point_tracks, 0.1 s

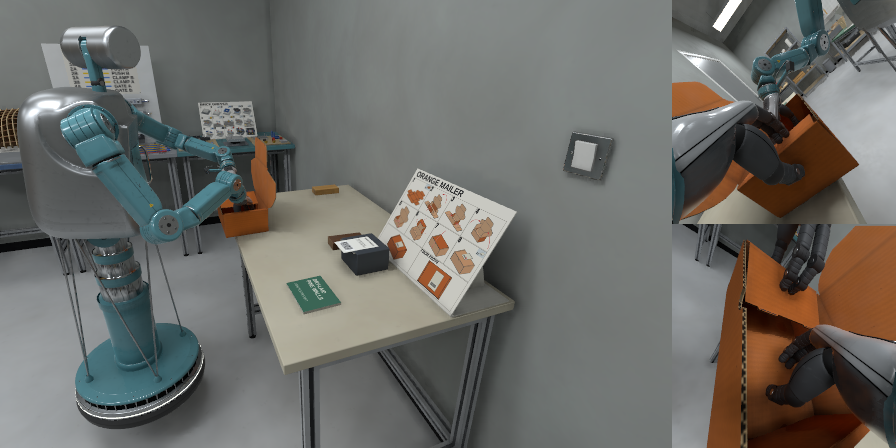R -349 -3 1438, 0 92 40, 25 -38 89, 40, tips 15 21 124, 20 77 125, 4 76 125. L -420 -107 1522, 20 98 -1, -37 8 93, 48, tips 15 -15 124, 21 -79 126, 4 -78 125. Base. Camera 1366, 1 -92 -40
0: (240.9, 192.4, 1.390)
1: (240.2, 225.2, 1.411)
2: (247.5, 219.2, 1.464)
3: (0.015, 0.021, 0.124)
4: (0.020, 0.077, 0.125)
5: (0.004, 0.076, 0.125)
10: (225.7, 167.7, 1.523)
11: (230.6, 197.8, 1.554)
12: (232.4, 195.4, 1.491)
13: (0.015, -0.015, 0.124)
14: (0.021, -0.079, 0.126)
15: (0.004, -0.078, 0.125)
base: (0.000, 0.000, 0.000)

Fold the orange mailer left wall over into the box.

0: (240.6, 194.9, 1.392)
1: (239.3, 227.7, 1.410)
2: (246.9, 221.7, 1.466)
3: (0.016, 0.019, 0.124)
4: (0.021, 0.076, 0.125)
5: (0.004, 0.076, 0.126)
10: (225.9, 168.0, 1.524)
11: (230.8, 198.1, 1.554)
12: (232.6, 195.7, 1.492)
13: (0.015, -0.016, 0.124)
14: (0.021, -0.078, 0.126)
